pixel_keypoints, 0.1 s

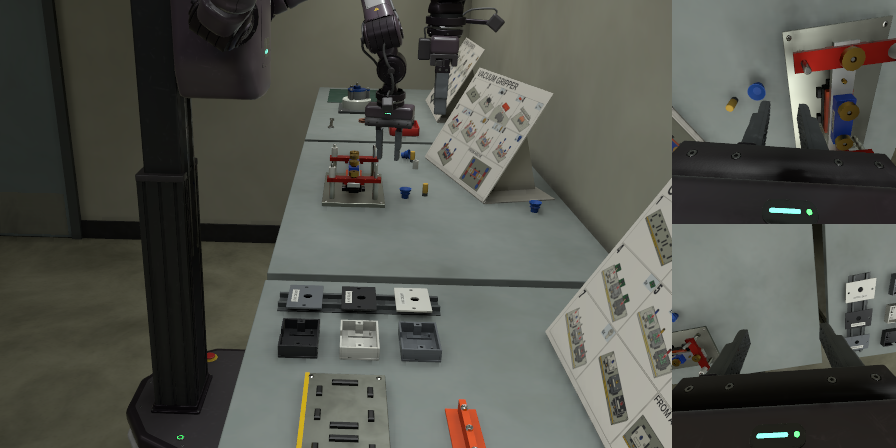R 189 -221 1242, -2 93 36, -12 35 -93, 79. L 126 -168 1641, -1 91 41, -97 -11 22, 30. Base. Camera 1390, 2 -93 -36

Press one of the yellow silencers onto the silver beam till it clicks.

R607217500 L572327512559399509579401509 B500500500
